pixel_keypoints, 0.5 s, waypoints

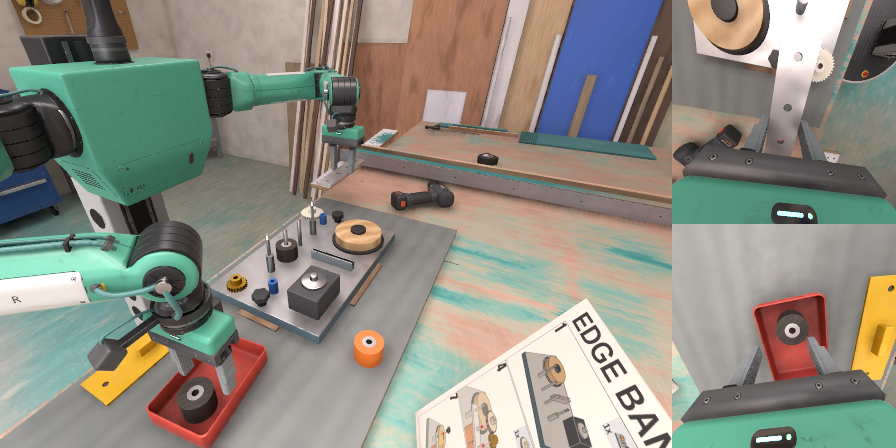R -189 219 480, 1 86 51, -92 -19 33, 68. L 20 -164 958, 0 86 51, -88 -24 41, 43. Base. Camera 1317, -1 -86 -51

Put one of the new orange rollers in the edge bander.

R501574622526676605479646609 L506353501498412499514417503 B500500500
